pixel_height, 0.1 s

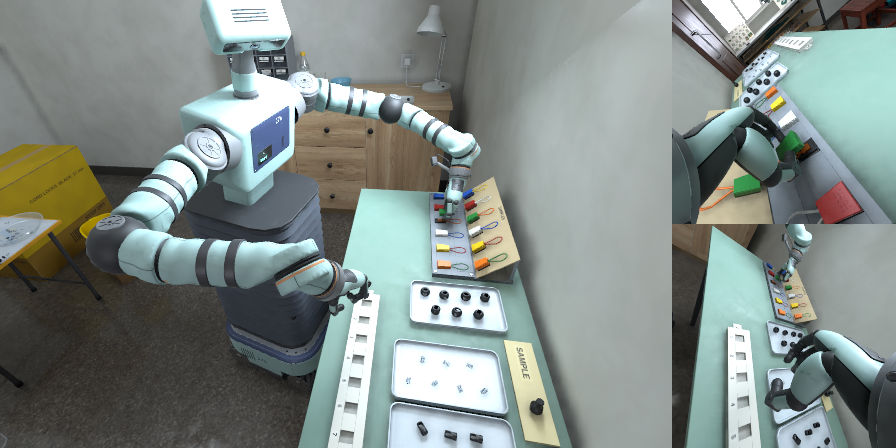R -6 526 416, 0 100 0, 82 0 57, 16, tips 14 20 91, 14 60 92, 6 37 63. L 298 645 841, -15 99 1, 17 2 99, 8, tips 15 -24 91, 15 -53 92, 5 -38 53. Base. Camera 688, -4 62 79, 100 6 0

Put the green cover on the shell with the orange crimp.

R349304162500500500499t500500500i500500500m500500500 L445213043500500500492t500490496i502512493m500500500 B500500500
